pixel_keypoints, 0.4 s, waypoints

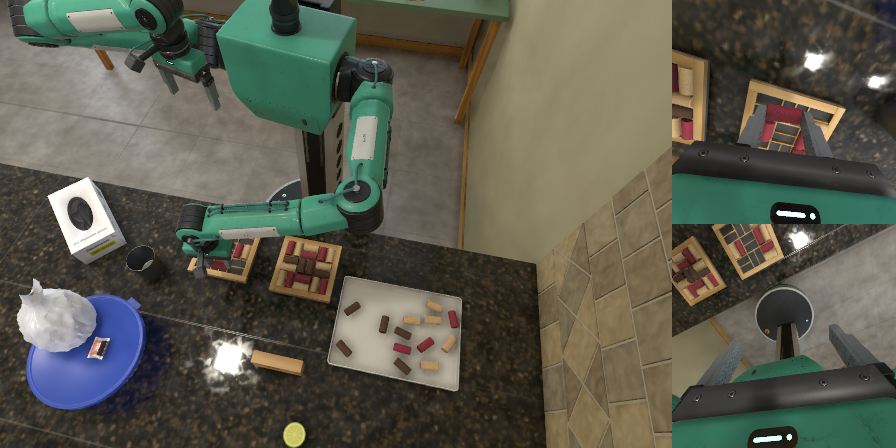R -330 -297 877, 0 50 87, -89 -40 22, 110. L -319 106 1026, -1 51 86, -100 -8 3, 44. Base. Camera 1049, 0 -50 -87

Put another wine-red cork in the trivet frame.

R340239500381322500336295500 L349516540353544538372549535 B501501500
